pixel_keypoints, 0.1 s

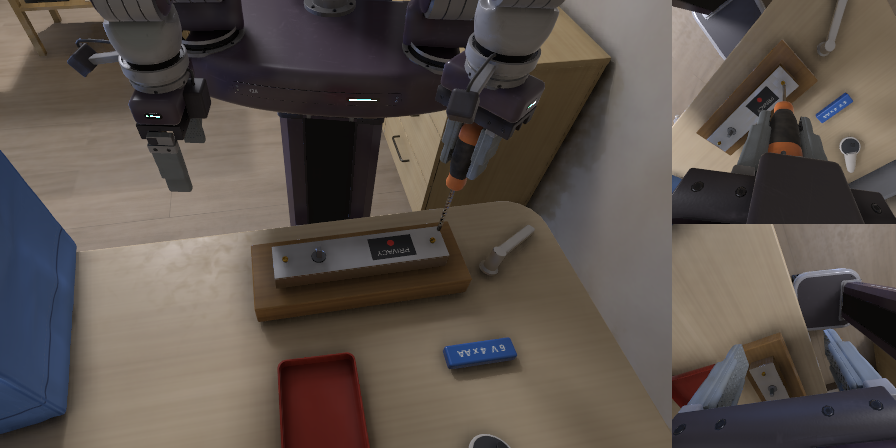R -200 -89 575, -4 61 80, 0 -80 61, 82. L 161 -82 537, -2 61 79, 71 57 -42, 30. Base. Camera 621, 2 -62 -79

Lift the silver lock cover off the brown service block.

R369313516384466515392384513 L682256478661401485633376479 B500500500
